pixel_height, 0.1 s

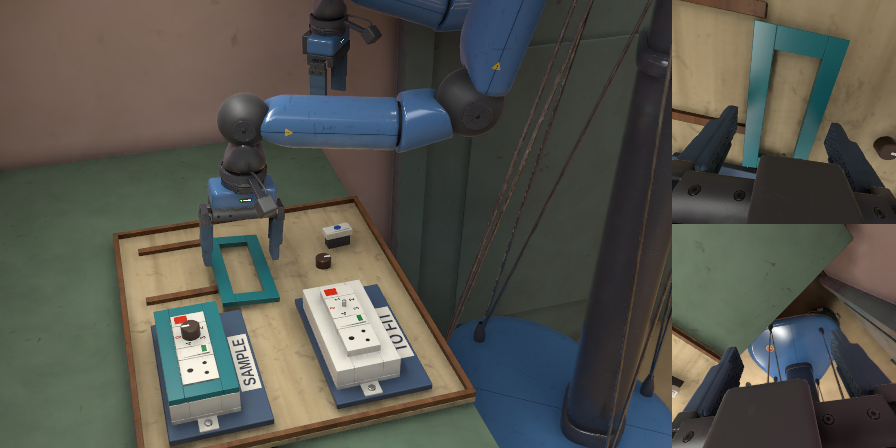R -14 627 1403, 0 100 0, 34 0 94, 94. L -149 723 1028, -9 100 -2, 96 9 28, 94. Base. Camera 775, 0 55 84, 100 0 0

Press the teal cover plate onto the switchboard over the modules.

R328093148 L239252050500500500500 B500500500
